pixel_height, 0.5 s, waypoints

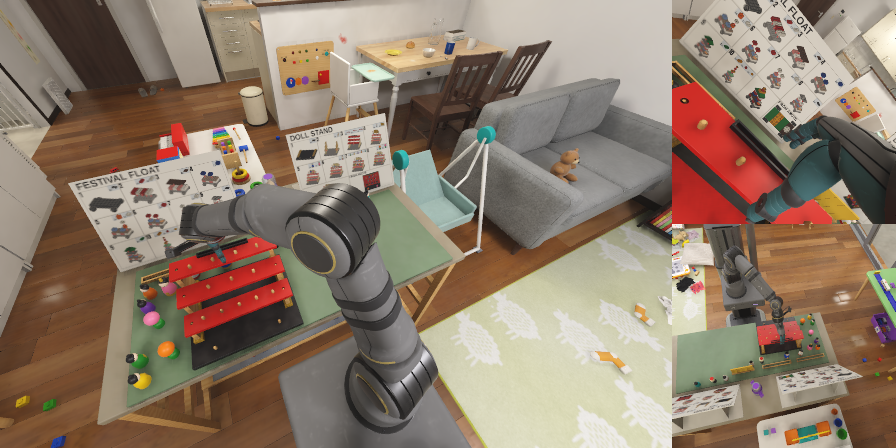R -308 543 407, 1 100 -2, -40 2 92, 81, tips 12 -7 104, 17 87 105, 3 87 105. Base. Camera 728, 0 74 67, 100 0 0

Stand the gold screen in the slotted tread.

R244227190501500500455t500526501i500477501m500477500 B500500500
